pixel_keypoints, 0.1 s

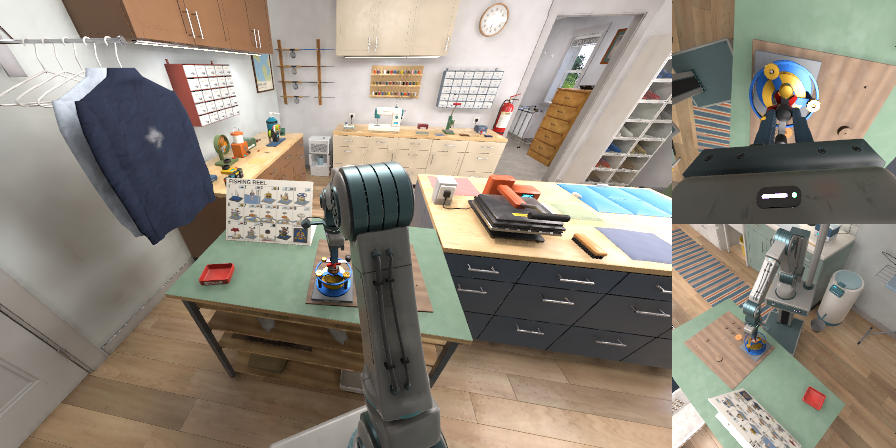R -7 113 778, 0 82 57, -17 -56 81, 23. Base. Camera 1541, 0 -82 -57

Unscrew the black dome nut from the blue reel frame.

R497505497499549512495545483 B500500500
